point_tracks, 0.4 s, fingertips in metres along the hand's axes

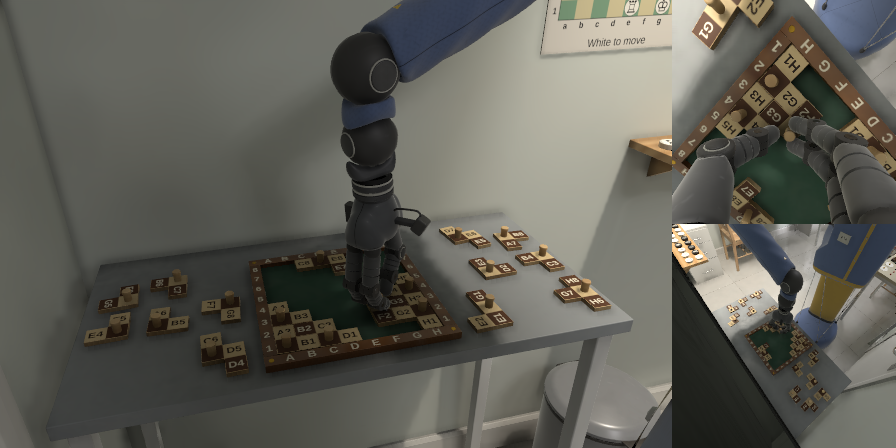R 72 109 841, 10 86 50, -56 46 -68, 10, tips 0 -17 176, 15 15 178, -15 15 177. Camera 514, -2 -89 -45
0: (374.7, 226.8, 0.781)
1: (383.6, 285.0, 0.851)
2: (374.4, 295.1, 0.831)
3 thumb: (0.000, -0.017, 0.176)
4 index: (0.015, 0.015, 0.178)
5 middle: (-0.015, 0.015, 0.177)

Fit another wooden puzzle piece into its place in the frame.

0: (374.6, 225.3, 0.779)
1: (385.9, 281.2, 0.855)
2: (372.0, 296.3, 0.824)
3 thumb: (0.000, -0.025, 0.176)
4 index: (0.015, 0.024, 0.178)
5 middle: (-0.015, 0.027, 0.179)
